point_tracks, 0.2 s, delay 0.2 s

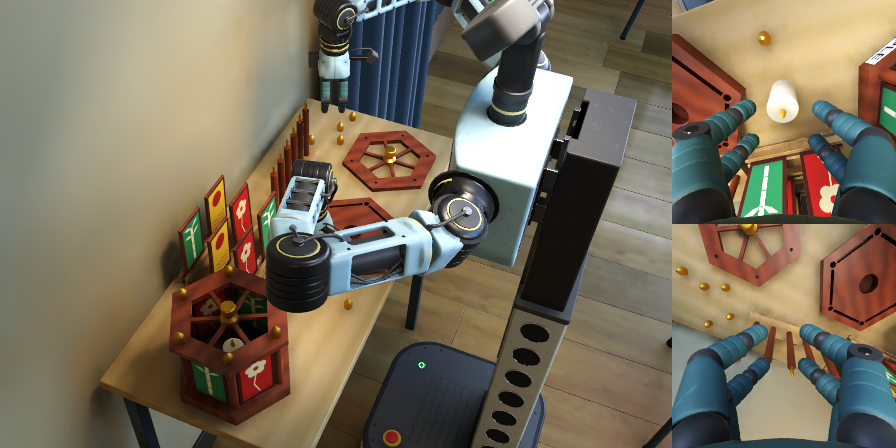R -7 -269 1679, -3 68 73, 5 73 -68, 28, tips 19 -22 131, 19 22 131, -19 22 131, -19 -22 131. L -50 71 1533, -3 68 73, -63 55 -54, 50, tips 19 33 131, 19 -33 131, -19 -33 131, -19 33 131. Base. Camera 1285, 2 -68 -73
0: (333.1, 53.3, 1.591)
1: (331.3, 93.0, 1.695)
2: (332.3, 106.6, 1.662)
3: (0.019, -0.022, 0.131)
4: (0.019, 0.022, 0.131)
5: (-0.019, 0.022, 0.131)
6: (-0.019, -0.022, 0.131)
10: (310.4, 217.1, 1.445)
11: (298.6, 268.7, 1.514)
12: (321.3, 248.5, 1.552)
13: (0.019, 0.033, 0.131)
14: (0.019, -0.033, 0.131)
15: (-0.019, -0.033, 0.131)
16: (-0.019, 0.033, 0.131)
base: (0.000, 0.000, 0.000)

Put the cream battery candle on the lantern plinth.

0: (333.1, 53.3, 1.591)
1: (331.3, 93.0, 1.695)
2: (332.4, 106.6, 1.662)
10: (310.1, 231.7, 1.478)
11: (299.7, 280.7, 1.549)
12: (319.9, 262.5, 1.583)
13: (0.019, 0.027, 0.131)
14: (0.019, -0.027, 0.131)
15: (-0.019, -0.027, 0.131)
16: (-0.019, 0.027, 0.131)
